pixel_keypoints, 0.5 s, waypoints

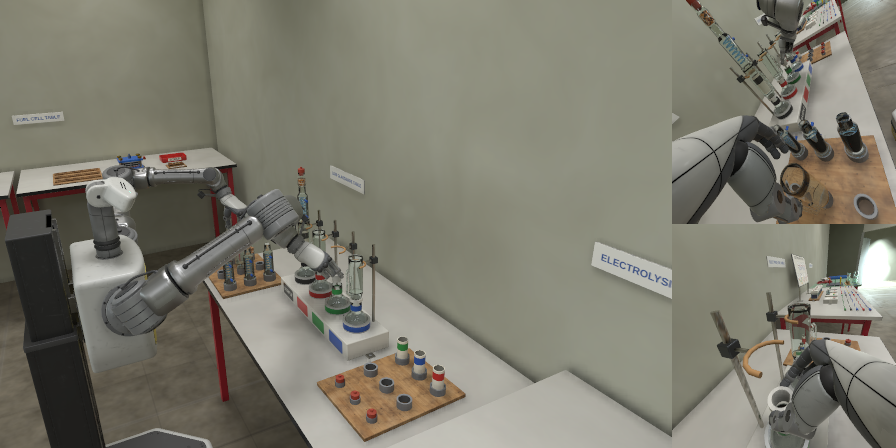R 1 157 1670, 56 58 59, 54 28 -79, 21, tips 14 23 134, 17 73 135, 7 48 68, -11 46 60. L -388 31 2044, 3 94 35, -89 -13 43, 67, tips 12 -9 134, 25 -92 136, 7 -92 135, -11 -44 71. Base. Camera 924, -2 -94 -35

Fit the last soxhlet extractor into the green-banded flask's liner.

R478551507497579503502583510t502519496i502481494m500500500r500500500 L399474504397515500407518507t503482500i500520500m500519500r500500499 B500500500
